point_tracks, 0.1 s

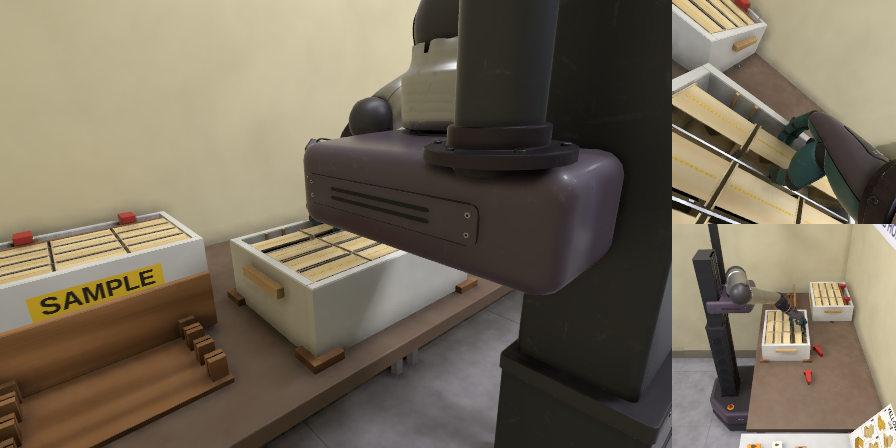R -17 0 779, 3 94 33, -62 -24 75, 43, tips 15 18 124, 23 75 126, 6 76 125, -10 40 66, -21 39 60. Base. Camera 1145, -5 -95 -31
0: (324.4, 164.7, 0.740)
1: (336.2, 227.1, 0.756)
2: (317.5, 219.6, 0.803)
3: (0.015, 0.018, 0.124)
4: (0.023, 0.075, 0.126)
5: (0.006, 0.076, 0.125)
6: (-0.010, 0.040, 0.066)
7: (-0.021, 0.039, 0.060)
base: (0.000, 0.000, 0.000)

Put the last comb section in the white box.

0: (324.4, 164.7, 0.740)
1: (334.8, 226.5, 0.760)
2: (318.8, 220.1, 0.800)
3: (0.015, 0.023, 0.124)
4: (0.023, 0.069, 0.126)
5: (0.006, 0.072, 0.125)
